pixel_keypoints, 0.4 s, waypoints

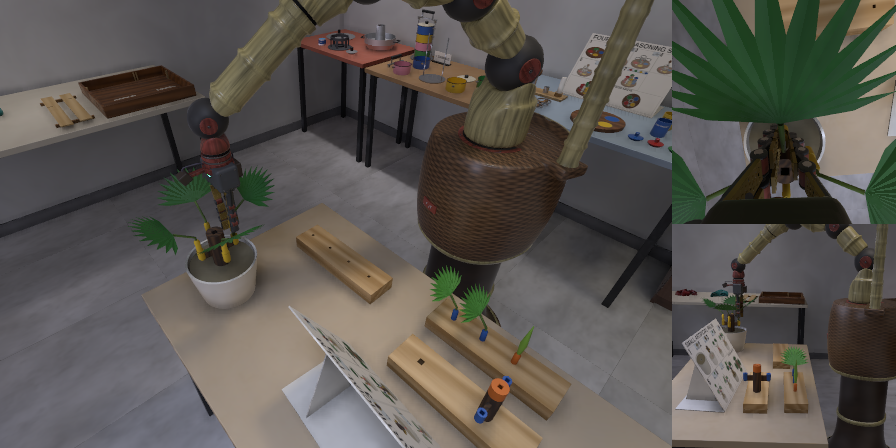R -263 -3 955, 0 77 64, 63 50 -60, 12. Camera 827, 0 -77 -64

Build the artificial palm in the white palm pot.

R388443508395498505399505510
